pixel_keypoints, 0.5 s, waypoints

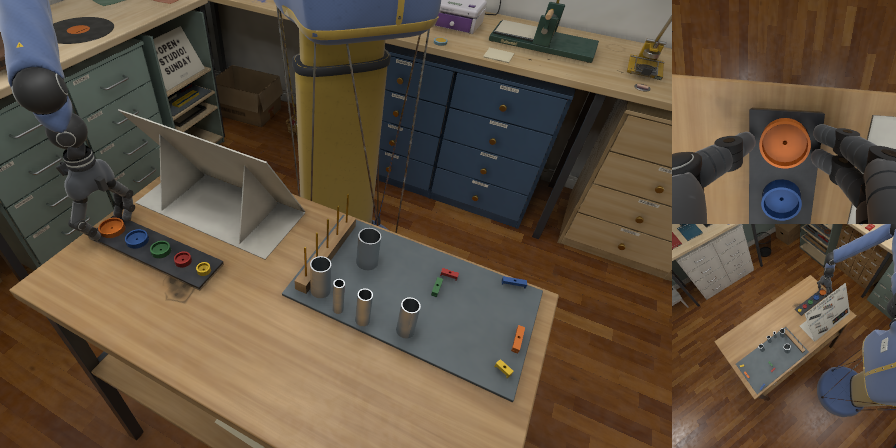R -563 -4 1154, -1 72 69, 45 -61 65, 64, tips 0 -44 176, 15 42 178, -15 43 178. Base. Camera 853, 3 -72 -70

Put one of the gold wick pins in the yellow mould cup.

R250419475253496474283462479i500500500 B500500500
